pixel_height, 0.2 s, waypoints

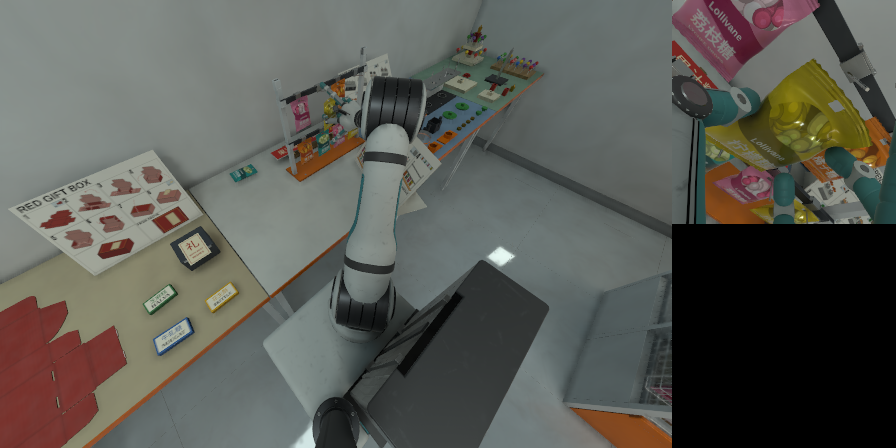R -13 488 890, -66 24 71, 73 0 68, 67, tips 0 -41 146, 110 -36 132, 24 34 147, -25 34 146, -109 -36 133. Base. Camera 799, 0 82 57, 100 0 0

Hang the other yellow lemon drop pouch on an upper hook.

R332112311500500500499t500501500i500500500m500499500r500500500l498499498 B500500500
